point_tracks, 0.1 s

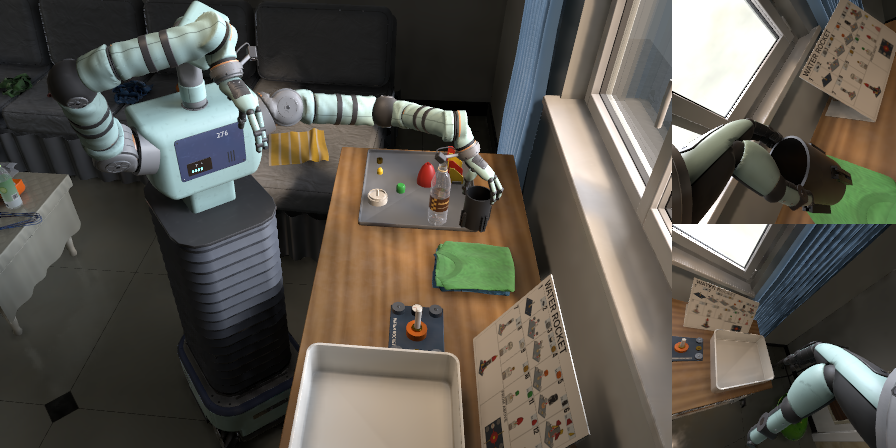R -171 -181 1169, 2 77 63, 54 53 -66, 81, tips 13 -10 103, 18 89 104, 3 90 105. L 379 -75 1528, 2 76 65, -85 -33 41, 64, tips 13 -1 105, 18 -77 106, 3 -78 106. Base. Camera 1242, -2 -77 -63
0: (243.5, 78.8, 1.093)
1: (239.9, 123.6, 1.203)
2: (261.7, 144.7, 1.136)
3: (0.013, -0.010, 0.103)
4: (0.018, 0.089, 0.104)
5: (0.003, 0.090, 0.105)
10: (484.8, 156.6, 1.450)
11: (463.1, 189.8, 1.545)
12: (493.2, 199.5, 1.510)
13: (0.013, -0.001, 0.105)
14: (0.018, -0.077, 0.106)
15: (0.003, -0.078, 0.106)
base: (0.000, 0.000, 0.000)

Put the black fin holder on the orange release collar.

0: (243.3, 78.7, 1.093)
1: (239.7, 123.4, 1.203)
2: (261.6, 144.6, 1.137)
10: (480.1, 172.4, 1.411)
11: (461.6, 205.7, 1.505)
12: (485.5, 215.9, 1.471)
13: (0.014, -0.020, 0.105)
14: (0.017, -0.063, 0.106)
15: (0.003, -0.074, 0.105)
